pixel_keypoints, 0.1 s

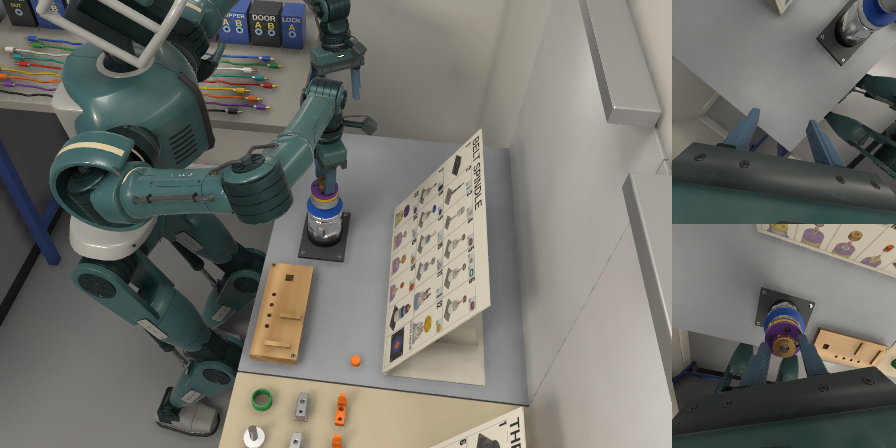R -22 -90 1299, -2 66 75, 36 71 -61, 40. L 10 -289 1467, 9 81 58, -92 28 -26, 66. Base. Camera 1103, 1 -65 -76

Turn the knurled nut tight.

R489364500477422495499442504 L499235500 B500500500
